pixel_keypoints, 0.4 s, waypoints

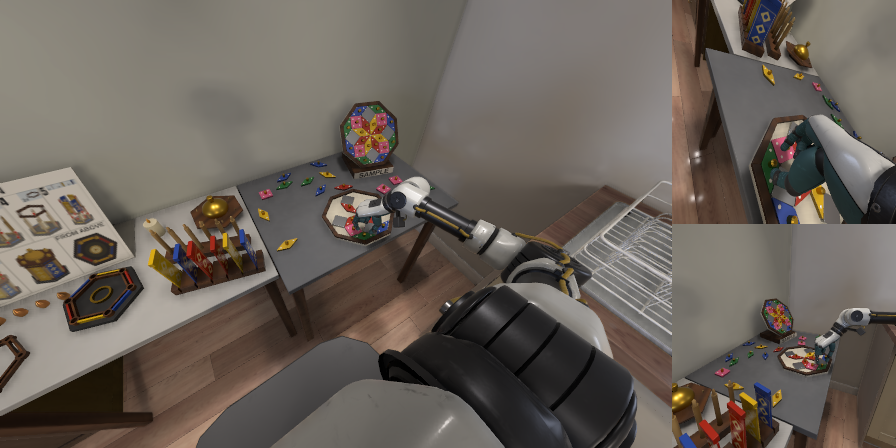R 98 18 768, -5 63 77, -95 -27 16, 18, tips 15 24 124, 15 70 125, 7 44 69, -10 42 60, -22 40 54. Base. Camera 1433, 2 -64 -76

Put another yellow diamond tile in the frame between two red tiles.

R504467470506505475497504470t500501500i500501499m500500504r500500506l501499505
